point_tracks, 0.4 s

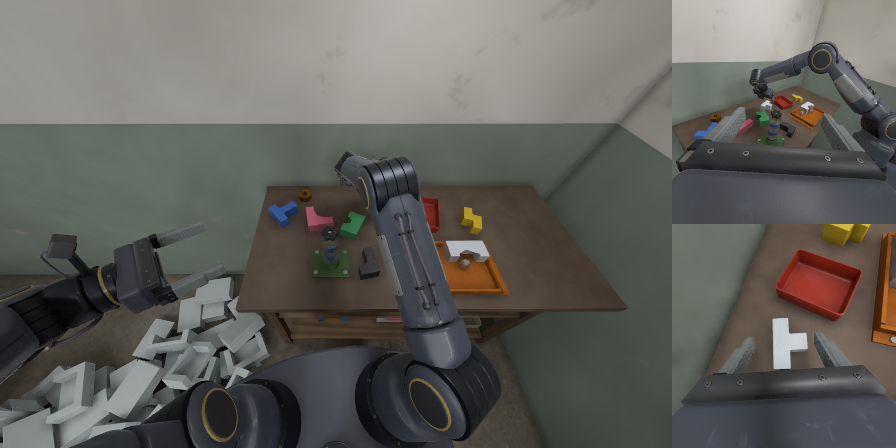R 173 -103 879, 61 31 73, 33 73 -59, 86. L -230 42 421, 80 -38 47, 60 55 -58, 110. Camera 700, 0 -63 -77
0: (365.1, 180.7, 0.792)
1: (375.6, 186.0, 0.911)
2: (388.5, 205.0, 0.848)
10: (122.0, 280.0, 0.364)
11: (216.3, 271.4, 0.383)
12: (195.2, 226.3, 0.458)

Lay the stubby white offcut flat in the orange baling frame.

0: (366.3, 182.4, 0.797)
1: (376.6, 187.5, 0.916)
2: (389.4, 206.6, 0.853)
10: (122.1, 279.9, 0.364)
11: (216.4, 271.3, 0.383)
12: (195.3, 226.2, 0.459)
